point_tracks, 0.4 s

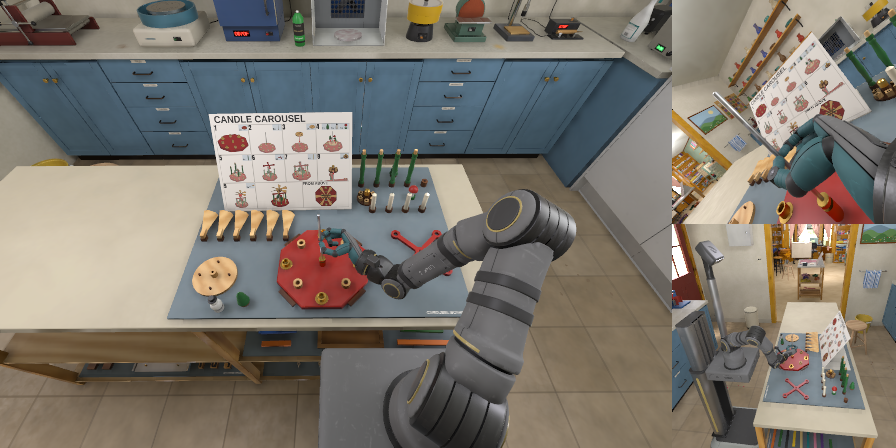R -45 44 711, -100 1 -1, -1 -78 62, 0, tips 16 30 91, 16 44 93, 6 37 54. Base. Head 0 52. Camera 721, 0 -62 -78
0: (364.8, 240.2, 0.712)
1: (317.1, 243.8, 0.705)
2: (317.4, 237.3, 0.717)
3: (0.016, 0.030, 0.091)
4: (0.016, 0.044, 0.093)
5: (0.006, 0.037, 0.054)
base: (0.000, 0.000, 0.000)
head: (0.002, 0.901)

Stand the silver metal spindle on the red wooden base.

0: (364.8, 240.2, 0.712)
1: (316.6, 257.3, 0.680)
2: (317.8, 225.1, 0.742)
3: (0.014, -0.008, 0.104)
4: (0.019, 0.086, 0.105)
5: (0.004, 0.085, 0.106)
head: (0.000, 0.900)
